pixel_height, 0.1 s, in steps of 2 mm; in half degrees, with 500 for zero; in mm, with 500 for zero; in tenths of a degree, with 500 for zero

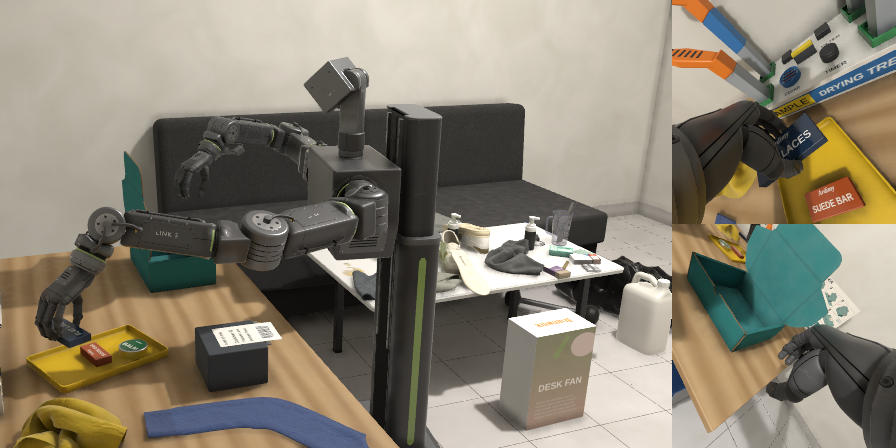R -368 586 2035, -10 99 -14, -64 -17 -75, 35, tips 12 15 104, 18 63 105, 3 63 106, -11 64 102, -23 66 92. L -477 633 1291, 0 100 0, 67 0 75, 40, tips 13 -13 104, 17 -66 105, 3 -66 105, -10 -66 102, -23 -63 92. Base. Camera 1499, 1 31 95, 100 -3 0

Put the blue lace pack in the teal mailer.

R192193456500500500501t500500501i500501500m500500500r500500500l500500500 L074322434500512500485t500488498i500506500m500503500r500502500l500499500 B500500500
